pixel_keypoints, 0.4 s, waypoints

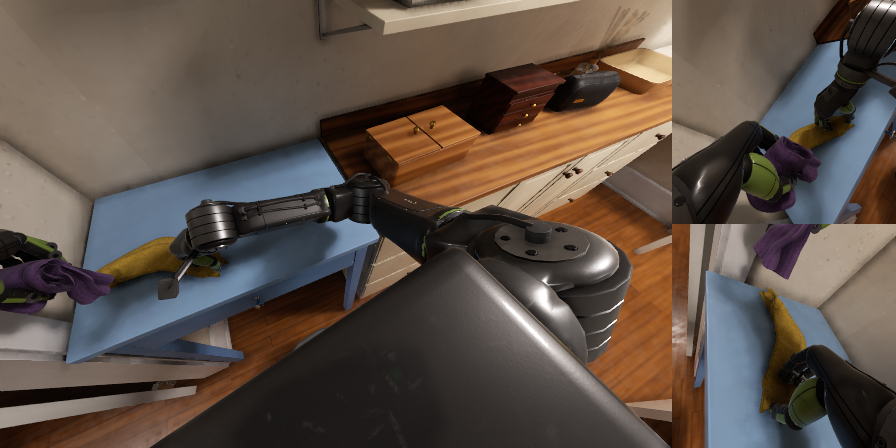R -303 94 525, -3 54 84, -95 -28 15, 36, tips 15 21 124, 21 73 126, 4 72 125, -12 73 122, -28 74 110. L -427 85 339, -1 55 84, -2 84 -55, 15, tips 15 -28 124, 21 -58 126, 4 -59 125, -12 -53 122, -28 -54 109. Base. Camera 641, 0 -54 -84

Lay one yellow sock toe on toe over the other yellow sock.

R343522506379563507363554503t500506500i500494500m500496501r500495500l500496500 L120525500212597504226568496t500498500i500501500m500501500r500501500l500500500
